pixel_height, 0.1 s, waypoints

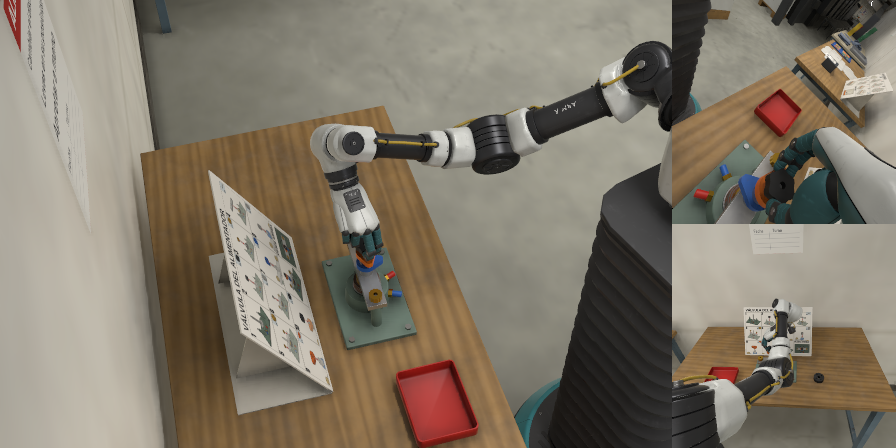R -15 1383 1182, 0 100 0, 40 0 -92, 29, tips 15 25 124, 24 69 125, 6 69 125, -10 43 56, -22 42 50. Base. Camera 1562, -4 74 67, 100 5 0

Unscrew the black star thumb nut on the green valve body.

R364243179500502500486t501508498i500495499m500496499r500500500l501498502 B500501500
